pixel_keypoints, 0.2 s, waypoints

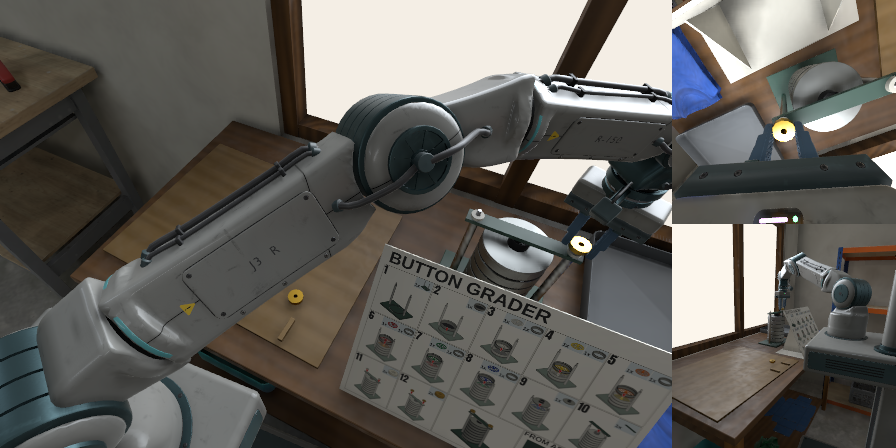R 389 31 629, -2 62 78, -71 -56 43, 29. Base. Camera 753, 2 -62 -78

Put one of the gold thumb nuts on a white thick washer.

R787451501762546496724513505 B500500500
